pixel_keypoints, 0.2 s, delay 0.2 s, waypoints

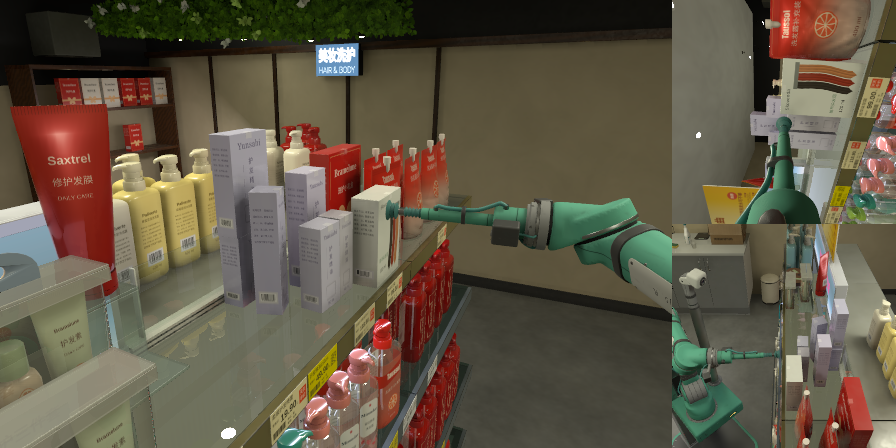R 84 -22 744, -93 -11 36, 9 86 49, 40. Camera 1652, -1 -95 -30

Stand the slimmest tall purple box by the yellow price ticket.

R587471459506439434508492437
